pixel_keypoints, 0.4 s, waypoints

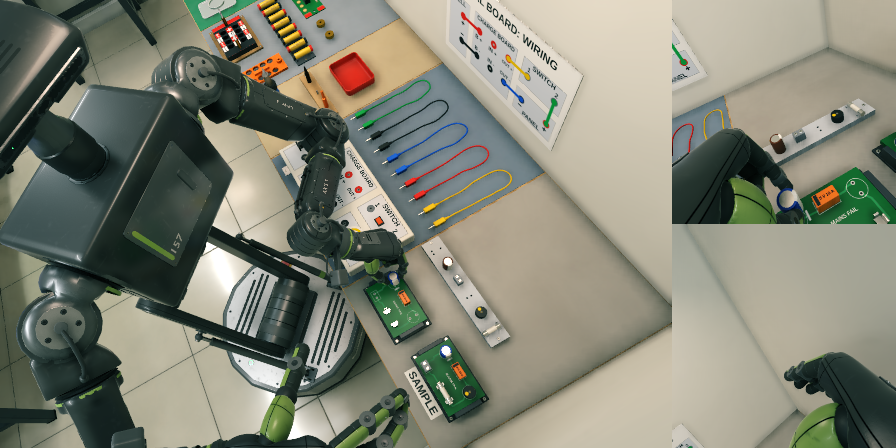R 11 158 454, 52 -61 59, 84 28 -46, 96, tips 15 -12 123, 21 106 124, 4 106 125, -13 107 122, -28 104 102. L 119 107 900, 35 64 68, -90 43 5, 8, tips 15 -29 124, 15 -60 126, 6 -45 63, -10 -42 56, -22 -41 51. Camera 1749, -20 -41 -89

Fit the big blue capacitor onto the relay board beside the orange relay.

R440878499465692500560765499 L535527511550581511558574512t502481494i503518494m500500500r500500500l500500500
